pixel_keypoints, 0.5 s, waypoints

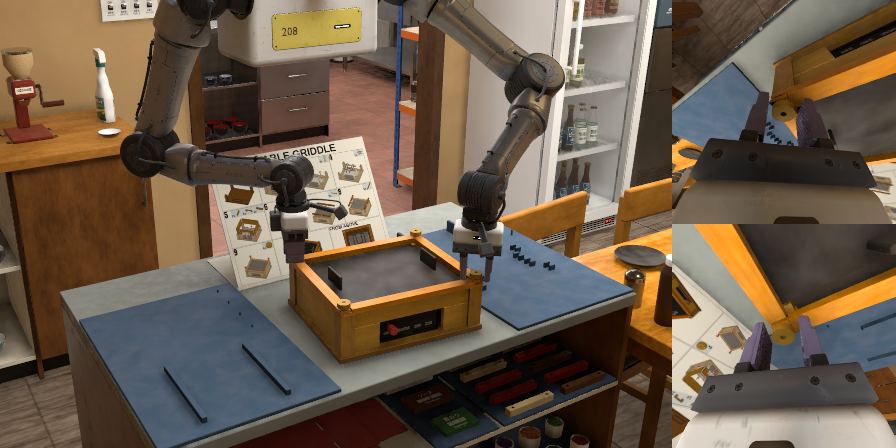R -90 61 1719, 0 92 38, 15 38 -91, 36. L 281 97 1632, 0 92 38, -98 -8 20, 36. Base. Camera 846, 0 -92 -38

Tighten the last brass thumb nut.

R457462500457533500459549500 L641488499624568499652572499 B500500500
